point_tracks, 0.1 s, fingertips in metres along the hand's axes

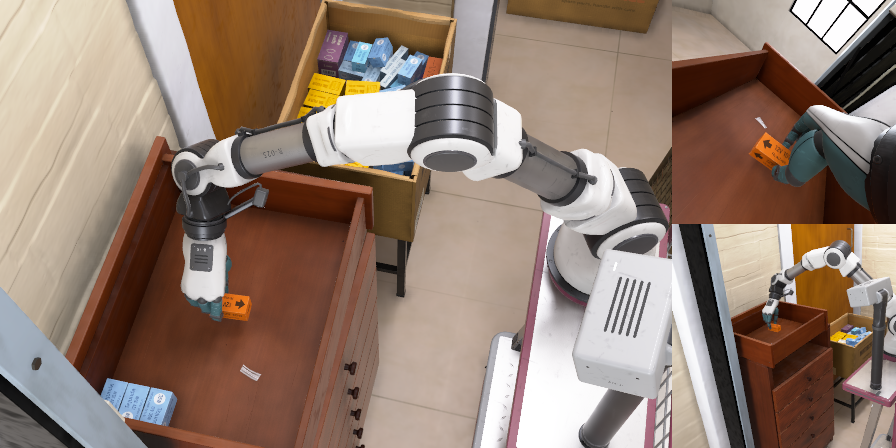R -183 123 1317, 3 51 86, -11 86 -50, 14, tips 15 26 124, 15 68 125, 6 44 66, -10 41 59. Camera 2175, -6 -51 -86
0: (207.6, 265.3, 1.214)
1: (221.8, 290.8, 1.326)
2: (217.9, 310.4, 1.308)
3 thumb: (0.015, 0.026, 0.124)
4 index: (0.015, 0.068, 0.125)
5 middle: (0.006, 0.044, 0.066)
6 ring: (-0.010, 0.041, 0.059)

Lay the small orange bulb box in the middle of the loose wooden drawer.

0: (210.4, 274.7, 1.236)
1: (222.9, 302.2, 1.344)
2: (220.6, 313.7, 1.334)
3 thumb: (0.015, 0.033, 0.123)
4 index: (0.015, 0.061, 0.124)
